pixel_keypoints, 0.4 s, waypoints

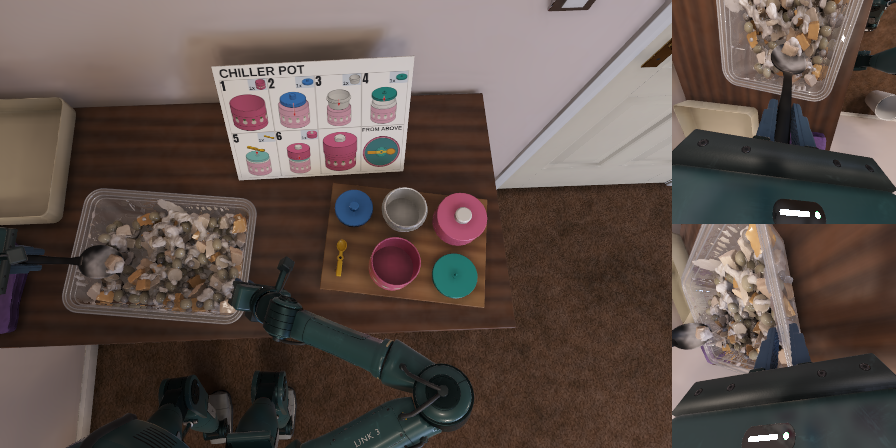R -203 134 955, -52 -16 84, 82 21 54, 16. L -565 66 813, 10 7 99, -15 99 -6, 19. Base. Camera 1904, 0 -26 -97

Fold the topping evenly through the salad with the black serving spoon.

R428614499403588504411590495 L171552531217582518217560525 B500500500
